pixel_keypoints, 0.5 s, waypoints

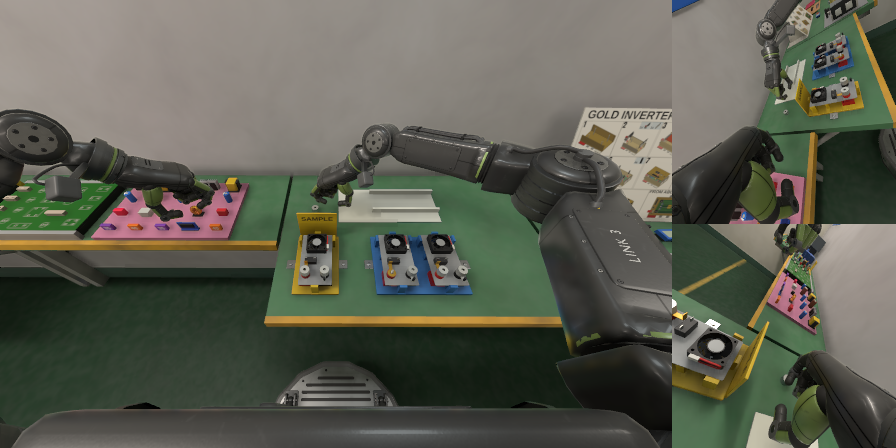R -10 -53 621, 0 64 76, -98 -16 14, 16, tips 17 25 106, 17 69 108, 6 44 74, -10 40 66, -22 39 60. L -303 -23 472, 0 64 76, -82 44 -37, 15, tips 17 -26 106, 17 -68 108, 6 -44 74, -10 -40 66, -21 -39 60. Base. Head 0 50. Camera 496, 0 -64 -77

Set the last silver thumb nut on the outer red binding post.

R475415572483465566473465558t500500500i500500500m500500499r500500500l500500500 L322410500346488497366476502t500500500i500500500m500500500r500500500l501500500 B500500500
